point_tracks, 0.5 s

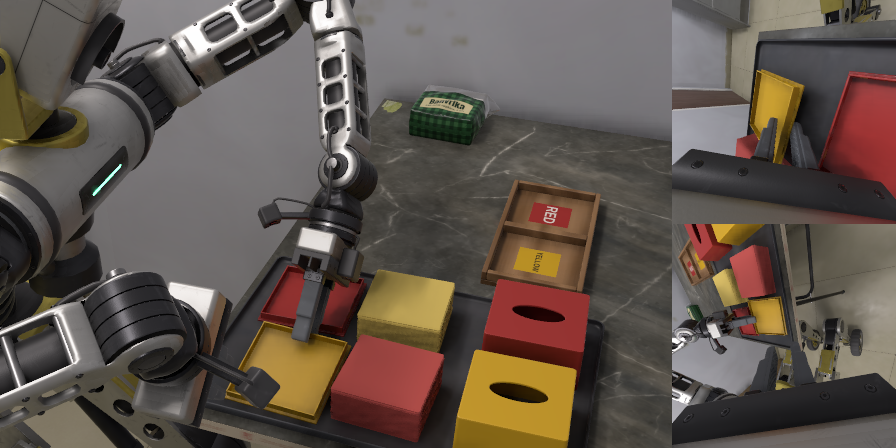R -113 143 859, 16 34 93, -22 93 -30, 20. L -38 135 1121, -26 95 -18, 25 25 94, 20. Base. Camera 756, 1 -84 -54
0: (173.8, 347.2, 0.748)
1: (220.9, 354.0, 0.865)
2: (209.9, 395.0, 0.853)
10: (329.2, 239.5, 1.143)
11: (308.7, 334.1, 1.140)
12: (299.7, 329.8, 1.103)
base: (0.000, 0.000, 0.000)

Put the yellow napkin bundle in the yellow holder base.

0: (173.7, 347.4, 0.748)
1: (220.8, 354.1, 0.865)
2: (209.7, 395.1, 0.853)
10: (329.9, 240.2, 1.143)
11: (312.8, 333.7, 1.154)
12: (303.2, 333.2, 1.116)
